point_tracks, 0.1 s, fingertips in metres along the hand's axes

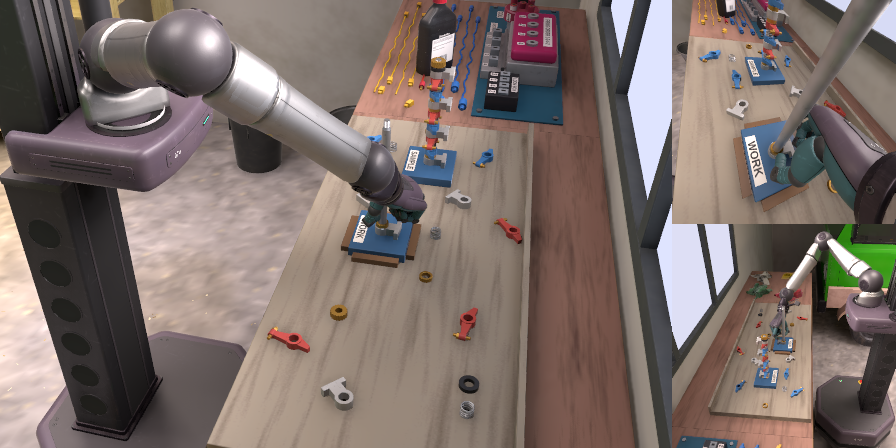R 89 -11 1343, -21 60 77, 80 -36 49, 19, tips 17 23 107, 17 71 108, 6 44 74, -10 41 65, -21 39 59. Base. Camera 864, 0 -81 -59
0: (403.0, 173.0, 1.250)
1: (376.1, 220.5, 1.333)
2: (392.8, 212.8, 1.353)
3 thumb: (0.017, 0.023, 0.107)
4 index: (0.017, 0.071, 0.108)
5 middle: (0.006, 0.044, 0.074)
6 ring: (-0.010, 0.041, 0.065)
7 little: (-0.021, 0.039, 0.059)
base: (0.000, 0.000, 0.000)

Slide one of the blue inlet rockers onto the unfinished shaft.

0: (406.8, 165.6, 1.234)
1: (379.3, 214.2, 1.318)
2: (396.2, 206.4, 1.337)
3 thumb: (0.017, 0.023, 0.106)
4 index: (0.017, 0.072, 0.108)
6 ring: (-0.010, 0.040, 0.066)
7 little: (-0.021, 0.039, 0.060)
